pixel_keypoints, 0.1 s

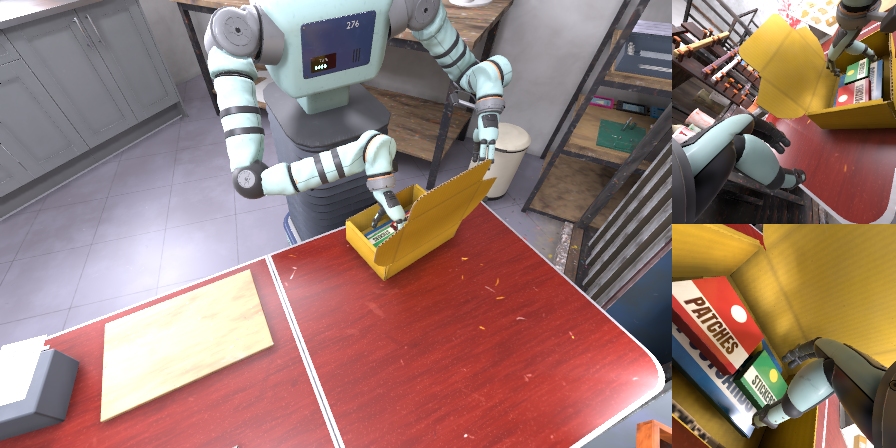R 120 27 758, -19 78 60, 55 59 -59, 73, tips 13 -4 104, 18 82 105, 3 82 105. L 353 -153 783, 4 78 62, 8 -62 78, 35, tips 13 -16 105, 17 -63 105, 3 -63 106. Base. Camera 636, -5 -66 -75

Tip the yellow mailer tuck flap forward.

R566428445538479453564514449t500500500i500500500m500500500 L653335500637399504643416496t500500500i500500500 B500500500
